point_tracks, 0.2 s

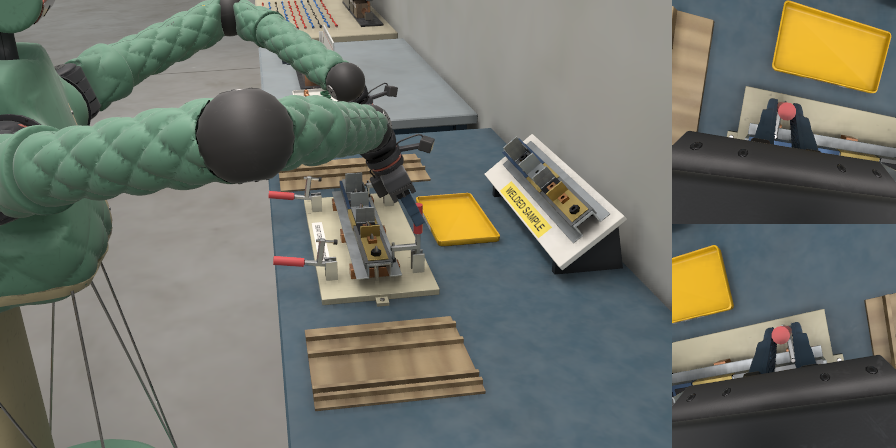R 157 -16 1441, 47 77 42, 11 43 -90, 21. L 121 -158 1742, 48 77 42, 11 42 -90, 18. Base. Camera 748, -4 -90 -43
0: (388.2, 165.7, 1.390)
1: (413.1, 210.7, 1.459)
2: (417.3, 219.3, 1.423)
10: (362.6, 113.9, 1.692)
11: (387.2, 158.9, 1.725)
12: (384.5, 153.5, 1.759)
base: (0.000, 0.000, 0.000)

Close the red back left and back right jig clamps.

0: (387.5, 165.7, 1.391)
1: (411.8, 210.1, 1.464)
2: (416.9, 220.4, 1.420)
10: (362.2, 114.3, 1.693)
11: (386.8, 160.4, 1.721)
12: (383.3, 153.5, 1.765)
